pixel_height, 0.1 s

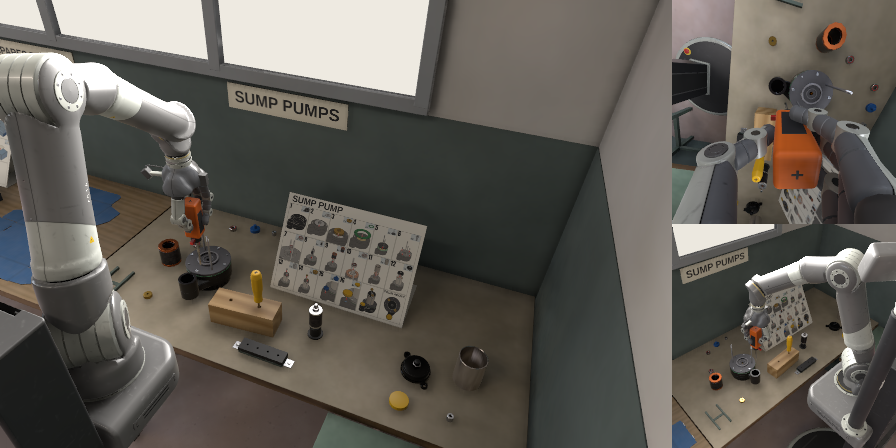R -351 741 1007, 1 100 3, 19 -4 98, 35, tips 0 -21 175, 30 15 177, 0 37 178, -30 16 177. Base. Camera 1029, 3 59 81, 100 -4 0

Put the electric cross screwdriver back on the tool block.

R202230279500508500485t500521491i500501500m500463488r500502500
